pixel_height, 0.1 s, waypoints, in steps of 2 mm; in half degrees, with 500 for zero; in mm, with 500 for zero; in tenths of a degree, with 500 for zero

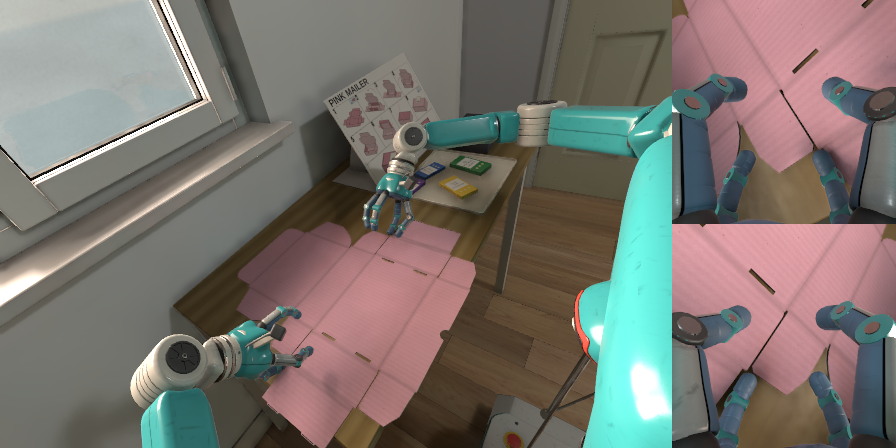R 12 492 581, -43 70 -57, -80 0 60, 66, tips 0 -40 123, 39 0 123, 0 39 123, -42 0 123. L -186 491 318, 43 69 57, 80 0 -60, 75, tips 0 44 123, 43 0 124, 0 -44 123, -44 0 124. Base. Camera 1273, -13 61 78, 98 20 0

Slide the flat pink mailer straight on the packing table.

R375221393499501500501t500499499i500500500m500500500r501500499 L290326401494510509551t500527500i530500499m500471499r453500489 B500500500
